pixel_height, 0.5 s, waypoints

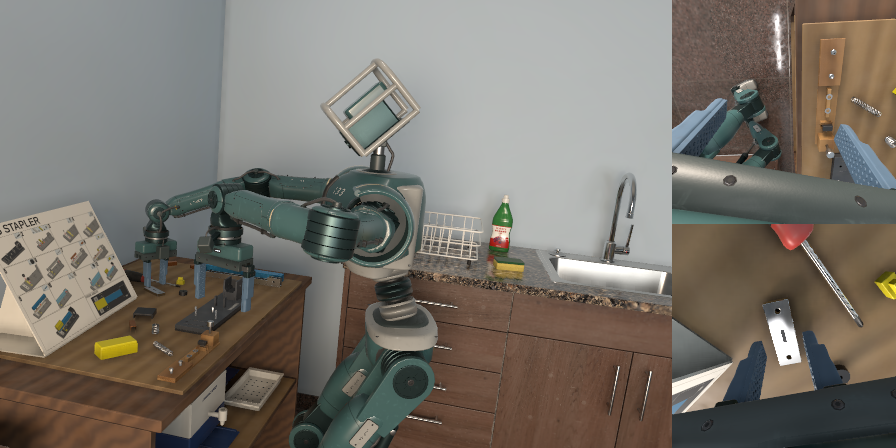R -486 532 1645, 0 100 -1, 66 1 75, 38. L -200 397 1150, 0 100 1, -88 0 48, 110. Base. Camera 577, 2 19 98, 100 -9 0

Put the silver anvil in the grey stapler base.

R153287023501501499500 L222298179 B500500500
